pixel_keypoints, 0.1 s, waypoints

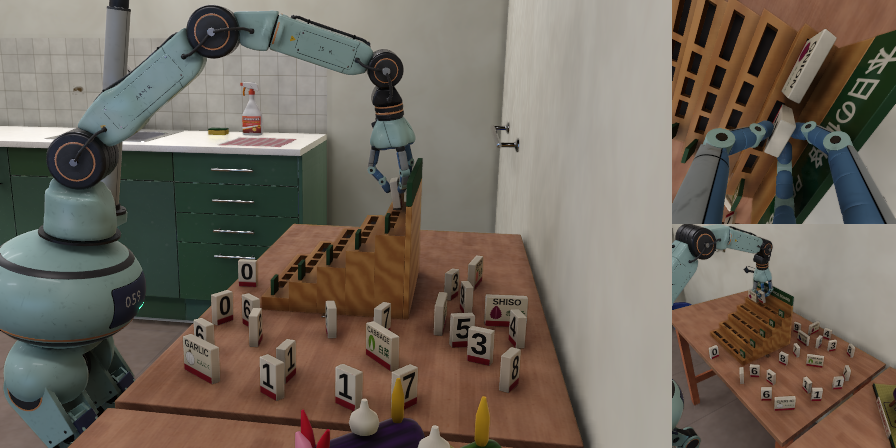R 134 -83 1518, 14 93 33, 97 -6 -25, 18, tips 0 -22 147, 13 8 147, -12 8 146. Base. Camera 1333, 0 -97 -24

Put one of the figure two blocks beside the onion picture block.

R554367496554447499565446501t500505498i500500500m506494497 B500500500
